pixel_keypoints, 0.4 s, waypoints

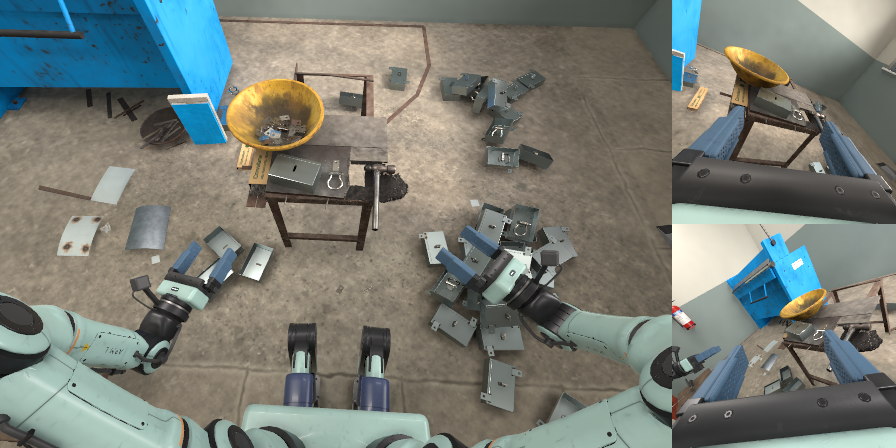R 246 41 614, -68 -61 40, 70 -41 58, 94. L -279 63 676, 33 -77 55, 92 11 -39, 94. Camera 840, 0 -46 -89

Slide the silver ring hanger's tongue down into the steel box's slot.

R669593520603552519629516517 L346612517398547516359536515
